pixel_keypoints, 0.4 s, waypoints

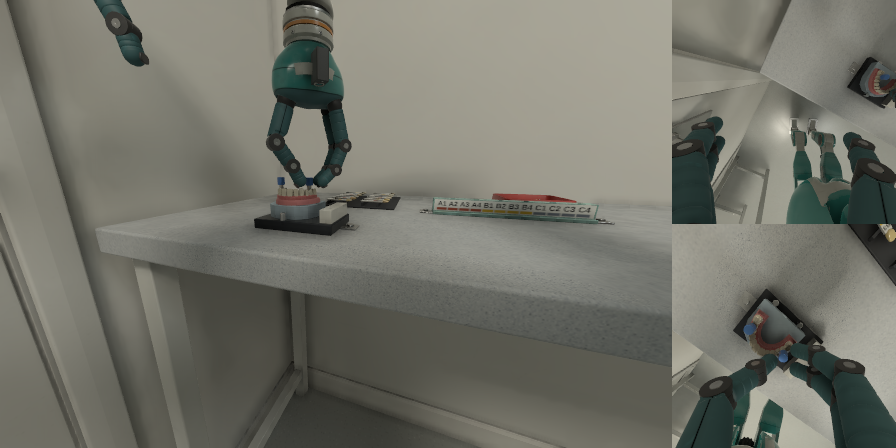R -34 -66 306, -1 97 24, 90 -10 42, 13, tips 0 -16 146, 12 15 147, -12 13 146. L -267 -165 205, 0 97 24, 99 -2 10, 126, tips 0 75 145, 12 -74 147, -12 -74 147. Base. Camera 82, 0 -97 -24

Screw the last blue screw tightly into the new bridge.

R474280513473427489479426531t500500500i500500500m500501500 L161075501 B500500500
